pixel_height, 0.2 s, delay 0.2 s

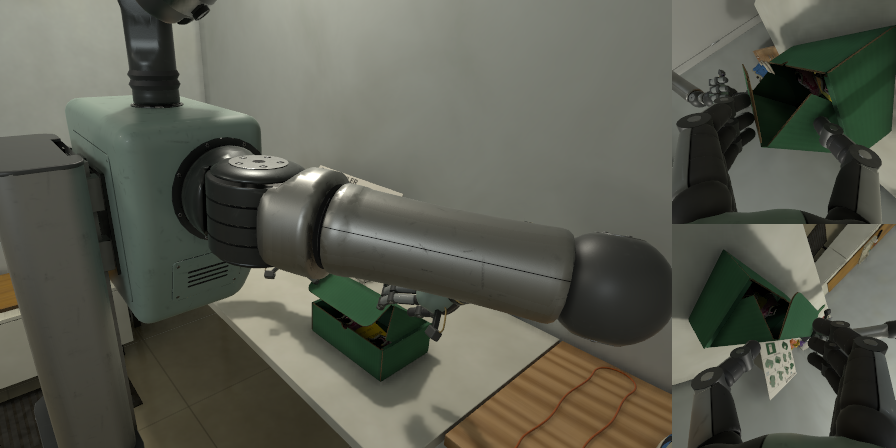R 144 498 793, -55 59 59, -80 -58 -16, 55, tips 0 -37 145, 23 40 147, 0 36 147, -23 36 147. L -17 556 991, 71 31 -63, 19 78 60, 70, tips 0 45 145, 23 -45 147, 0 -43 147, -23 -43 147. Base. Camera 702, 1 38 93, 100 -2 0

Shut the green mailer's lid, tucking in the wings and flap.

R390284234486468461501t500499500i500495500m500499500r500500500 L323279145500500500501t500501500i500504500m500501500r500500500 B500500500
